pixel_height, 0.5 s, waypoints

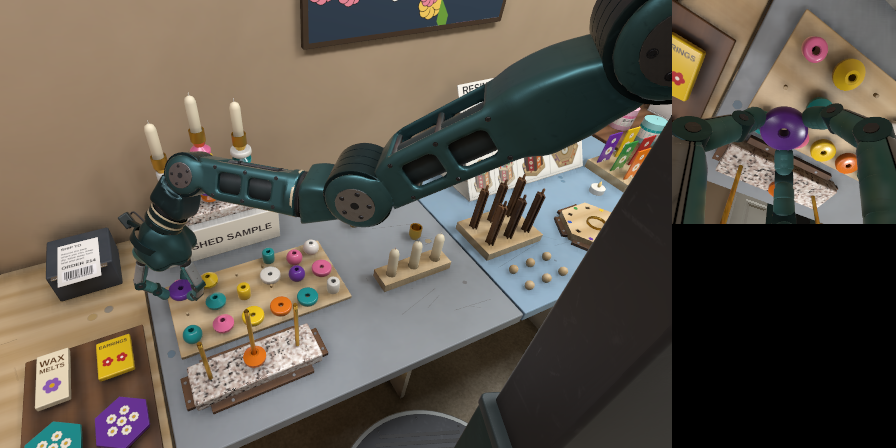R -265 624 494, 1 100 0, 88 -1 47, 38, tips 0 -27 152, 23 14 151, -24 14 151. Base. Camera 730, 2 68 73, 100 -3 0

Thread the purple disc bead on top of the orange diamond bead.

R206285172500488500485t500512495i486492494m514492494 B500500500
